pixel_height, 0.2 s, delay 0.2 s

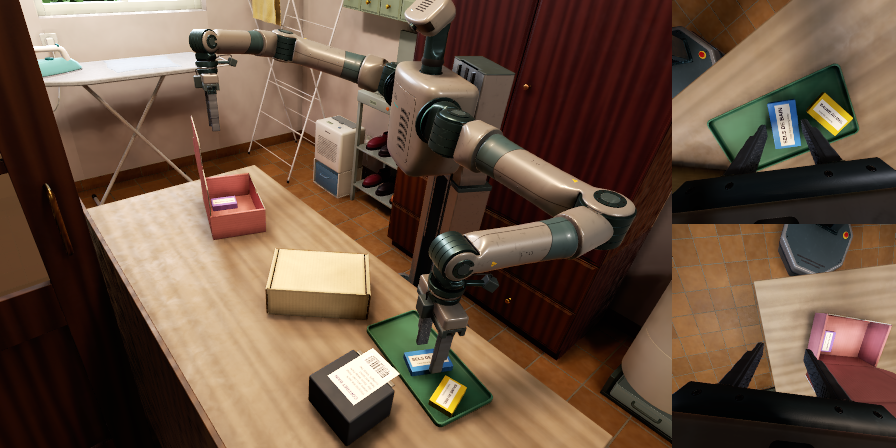R -375 564 1416, 7 99 -16, 36 -17 -92, 75. L 238 729 628, 0 100 1, 21 0 -98, 64. Base. Camera 767, 3 55 83, 100 -6 0

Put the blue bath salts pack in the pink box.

R213124203500500500500 L426357018500500500500 B500500500
